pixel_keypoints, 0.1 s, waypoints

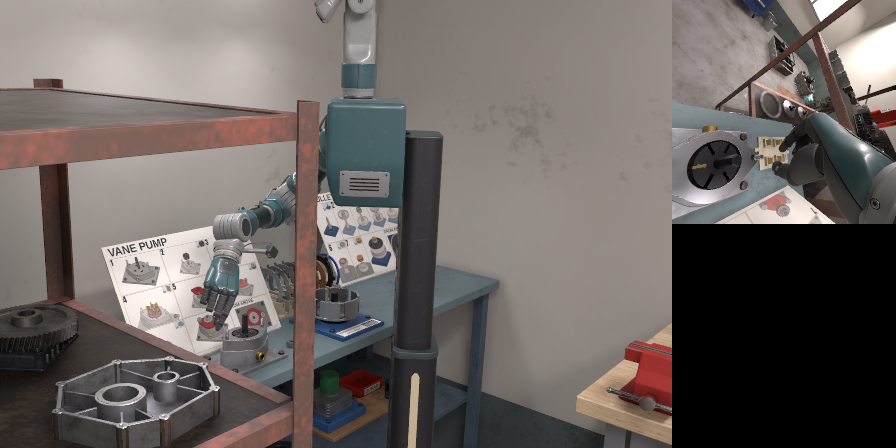R -261 218 1635, -29 95 11, 22 18 -96, 7, tips 15 31 125, 16 62 126, 7 43 74, -10 40 66, -21 39 59. Base. Camera 706, 3 -97 -23

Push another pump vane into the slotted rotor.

R387587481372656490369663486t500500500i500501500m500500500r500500500l500500500 B500500500
